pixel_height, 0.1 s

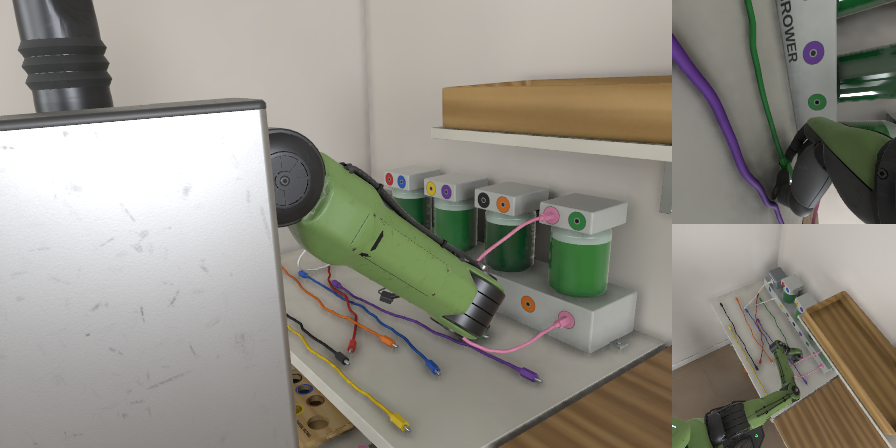R 252 505 883, 42 71 -57, 80 0 59, 3, tips 18 33 106, 19 58 107, 7 44 68, -10 41 60. Base. Camera 508, -2 28 96, 100 6 0

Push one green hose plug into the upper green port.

R480332012500499499497t501511494i502489494m500500497r500500498 B500500500
